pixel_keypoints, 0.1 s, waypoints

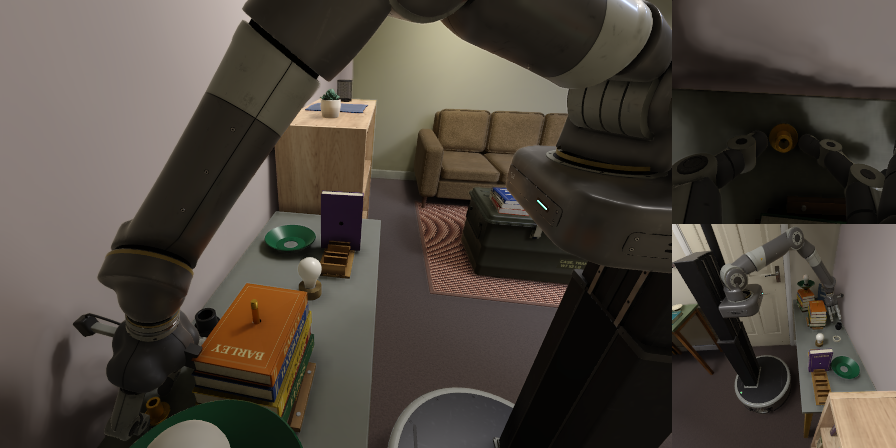R -282 274 493, -27 83 48, 15 -46 88, 34, tips 0 -30 176, 30 123 159, 0 27 177, -30 120 161. Base. Camera 510, 2 -89 -46

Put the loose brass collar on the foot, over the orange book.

R318689502306791497330737505t500499501i500502498m500502501r500502498 B500500500
